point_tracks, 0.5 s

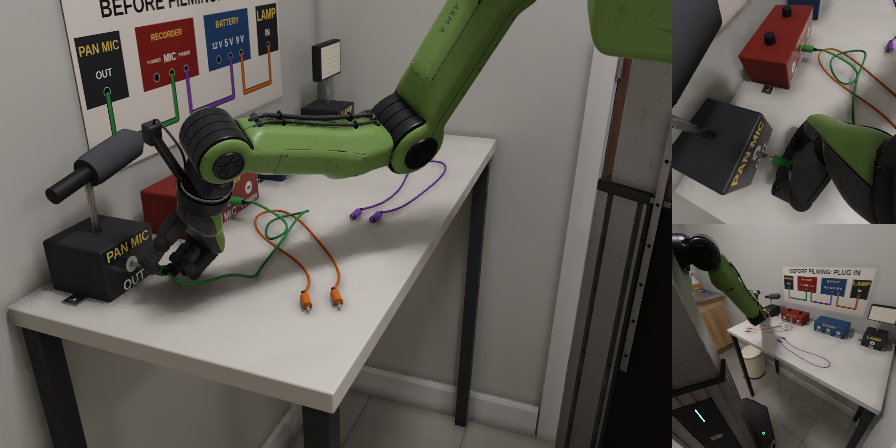R -238 72 814, -61 79 5, 27 15 95, 3, tips 19 33 106, 19 58 108, 7 45 63, -10 43 57. Base. Camera 419, -2 -91 -41
0: (209.4, 205.0, 0.808)
1: (150.4, 276.5, 0.803)
2: (159.9, 277.6, 0.825)
3: (0.019, 0.033, 0.106)
4: (0.019, 0.058, 0.108)
5: (0.007, 0.045, 0.063)
6: (-0.010, 0.043, 0.057)
base: (0.000, 0.000, 0.000)

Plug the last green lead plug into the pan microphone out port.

0: (206.2, 204.3, 0.809)
1: (148.1, 275.8, 0.806)
2: (156.5, 276.7, 0.825)
3: (0.020, 0.038, 0.104)
4: (0.020, 0.054, 0.106)
